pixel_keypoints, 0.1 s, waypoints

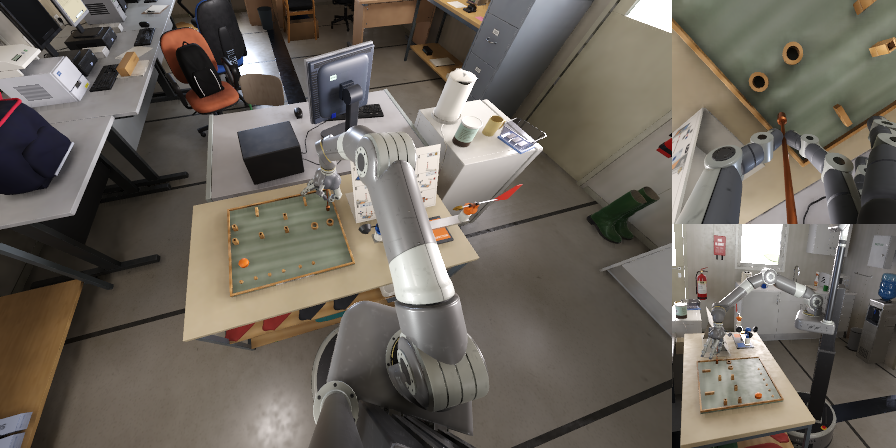R -40 -122 1047, -5 52 86, -90 -39 18, 0, tips 0 -13 175, 30 112 167, 0 10 178, -30 112 167. Base. Camera 925, 0 -53 -85

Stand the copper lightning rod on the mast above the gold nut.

R491433500t500511495i500492505m500479490r500492505 B500500500
